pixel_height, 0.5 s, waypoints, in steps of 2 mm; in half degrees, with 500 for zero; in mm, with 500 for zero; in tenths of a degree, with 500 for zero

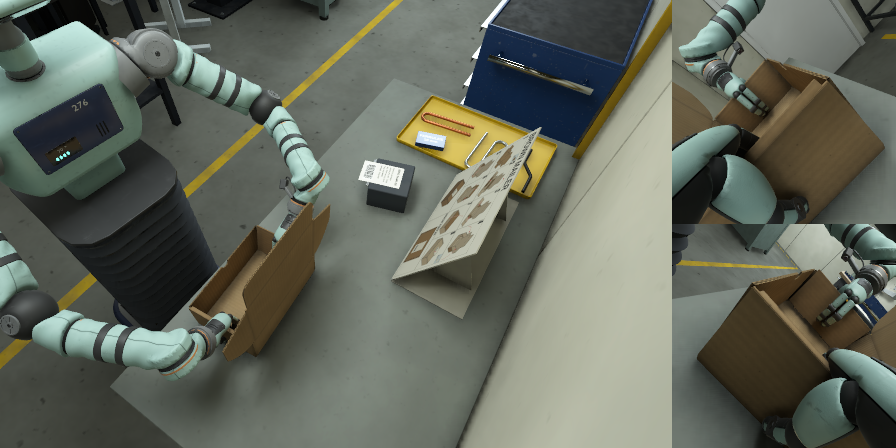R -245 934 353, 2 100 5, 49 -6 87, 5, tips 13 31 103, 17 48 104, 4 49 104. L -125 918 569, -7 99 -12, 48 14 86, 17, tips 13 -27 103, 18 -56 105, 3 -56 104. Base. Camera 1773, 0 81 58, 100 -1 0

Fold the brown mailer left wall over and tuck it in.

R225336415501500500496t502512496i499494498m500498499 L284251427500500500484t501487496i499510497m501505499 B500500500
